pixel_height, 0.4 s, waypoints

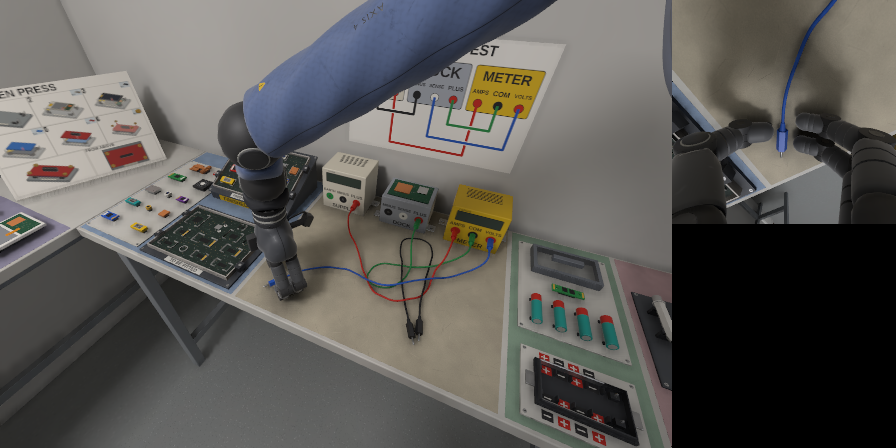R -120 526 420, 0 100 0, 51 0 -86, 24, tips 0 -24 158, 15 23 160, -15 23 160. Camera 529, 0 65 76, 100 0 0

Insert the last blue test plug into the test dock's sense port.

R281280002500500500488t500505501i500493500m500493500
